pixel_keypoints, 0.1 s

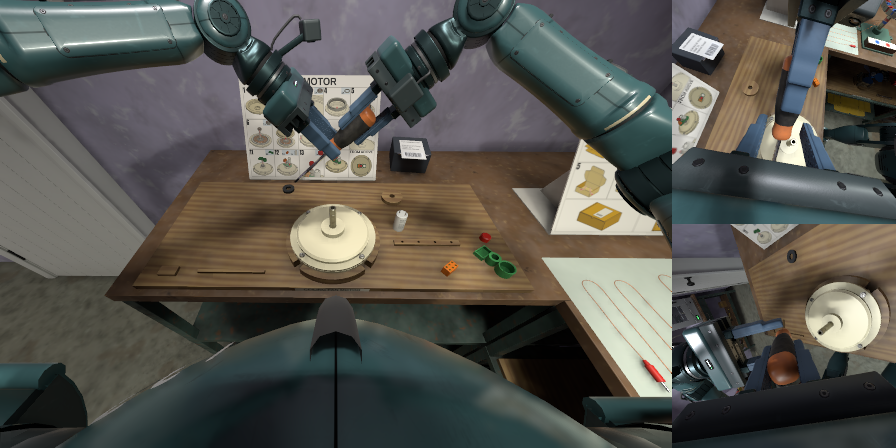R 29 -163 385, -71 47 53, 70 48 53, 29. L -7 -145 404, 67 49 56, 0 75 -66, 46. Base. Head 0 48. Camera 462, 0 -67 -74

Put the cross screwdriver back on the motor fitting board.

R578272500512351519520364481 L443297502496394502496366502 B500500500 E500499
